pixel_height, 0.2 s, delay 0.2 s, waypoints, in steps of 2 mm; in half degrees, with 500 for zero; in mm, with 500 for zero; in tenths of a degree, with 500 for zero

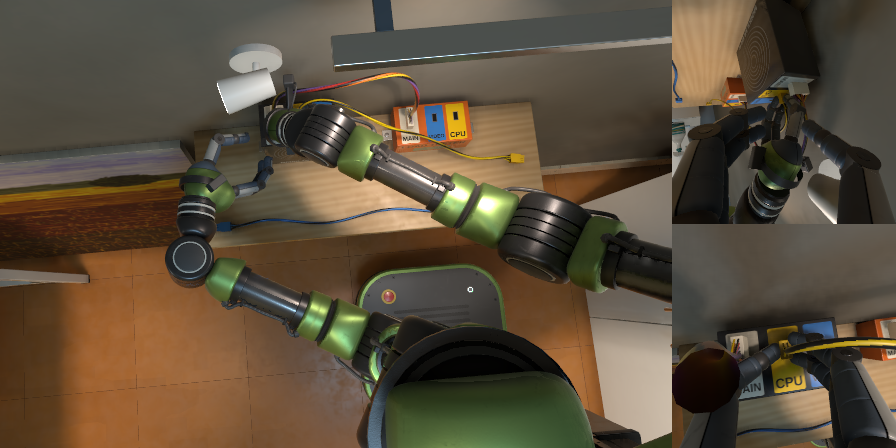R -72 952 336, 6 87 48, 100 -9 4, 6, tips 0 -10 143, 12 13 146, -12 13 146. L -149 900 248, 55 50 67, -60 -33 73, 39, tips 0 28 145, 12 -27 147, -12 -27 147. Base. Camera 1952, 0 99 13, 100 0 0

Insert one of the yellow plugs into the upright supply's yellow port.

R298116497499500498494t500527484i500476488m500475488 L252151526500501499499t500499500i500500500m500500500 B500500500
